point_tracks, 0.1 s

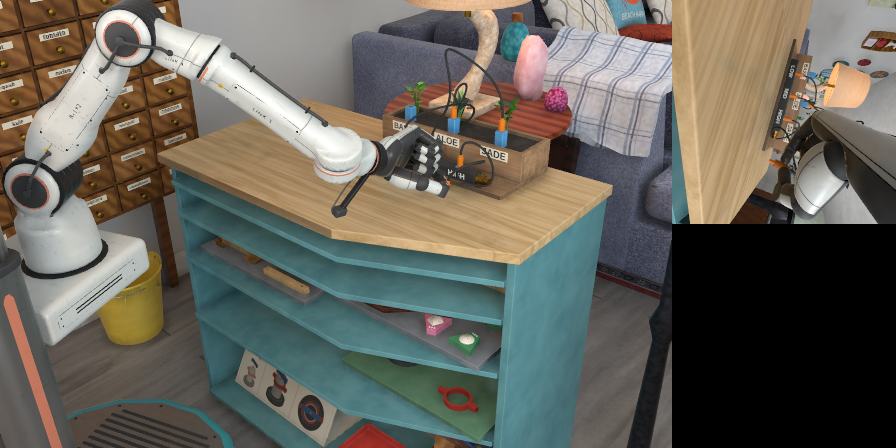R 233 -79 1464, 91 37 18, 4 -50 87, 0, tips 22 51 154, 26 78 158, 9 64 89, -14 62 79, -32 60 72. Camera 738, -5 -87 -48
0: (396.0, 161.9, 1.443)
1: (448.9, 186.9, 1.455)
2: (447.9, 182.5, 1.473)
3: (0.022, 0.051, 0.154)
4: (0.026, 0.078, 0.158)
5: (0.009, 0.064, 0.089)
6: (-0.014, 0.062, 0.079)
7: (-0.032, 0.060, 0.072)

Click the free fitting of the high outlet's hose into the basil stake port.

0: (411.0, 164.2, 1.431)
1: (464.3, 189.8, 1.440)
2: (463.4, 185.4, 1.457)
3: (0.026, 0.067, 0.146)
4: (0.028, 0.065, 0.150)
5: (0.009, 0.065, 0.088)
7: (-0.031, 0.060, 0.072)
